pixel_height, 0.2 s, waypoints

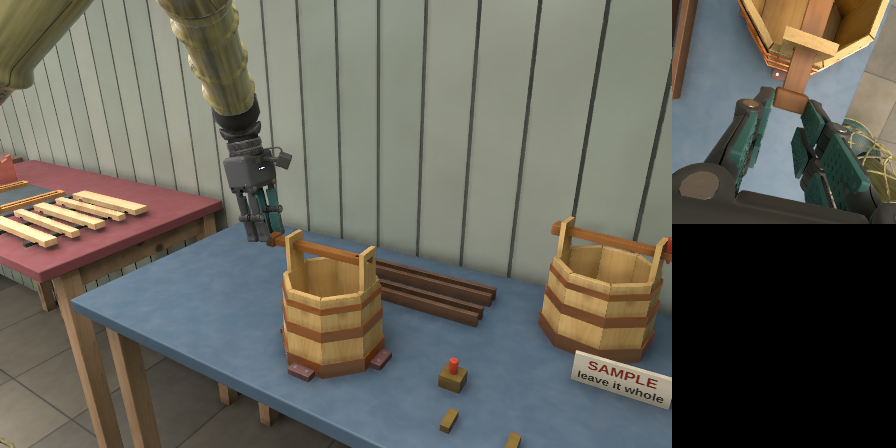R -147 349 861, 16 98 -11, -53 -1 -85, 29. Camera 563, -1 37 93, 100 3 0

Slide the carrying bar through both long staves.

R266229213500500500491
